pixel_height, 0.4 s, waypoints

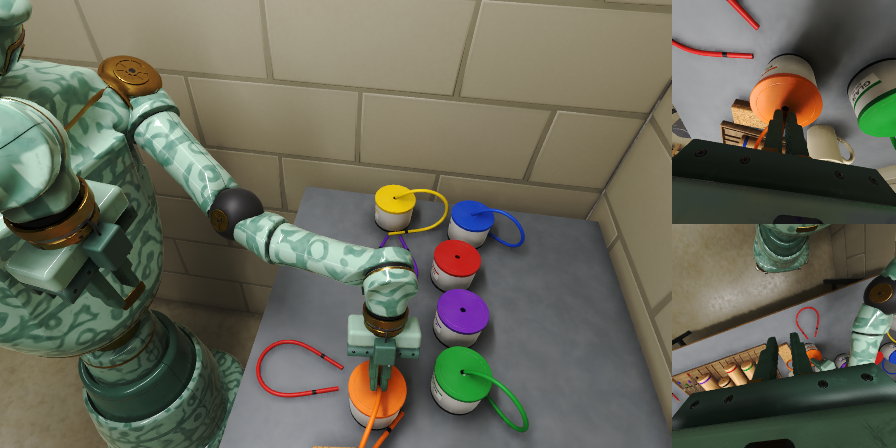R -245 407 283, 3 100 9, 27 -9 96, 18. L 74 703 302, -3 93 -36, 100 1 -4, 6. Camera 805, 0 73 69, 100 0 0

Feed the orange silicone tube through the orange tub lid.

R119287399500500499500 L378380104498500500520
